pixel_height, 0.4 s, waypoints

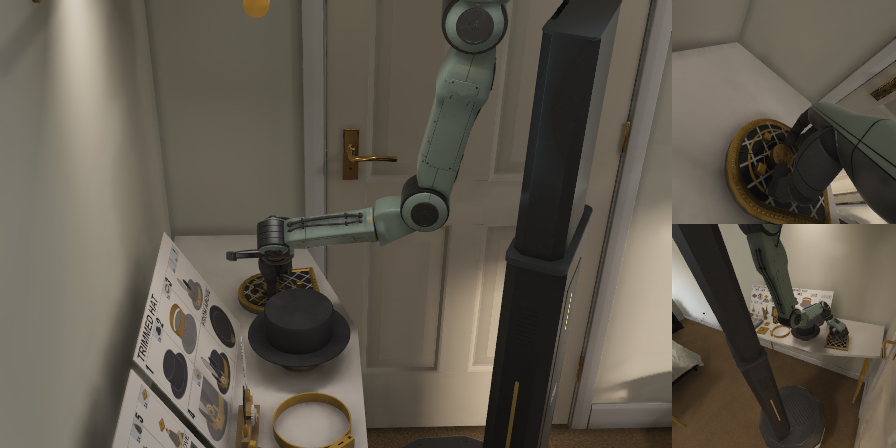R -149 1280 1741, 2 100 1, -1 -1 100, 19, tips 22 30 129, 23 81 131, 8 54 75, -13 51 68. Base. Camera 1307, 0 53 85, 100 0 0

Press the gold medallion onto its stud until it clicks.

R272291012499500500485t502519492i503481491m500500500r500500500 B500500500
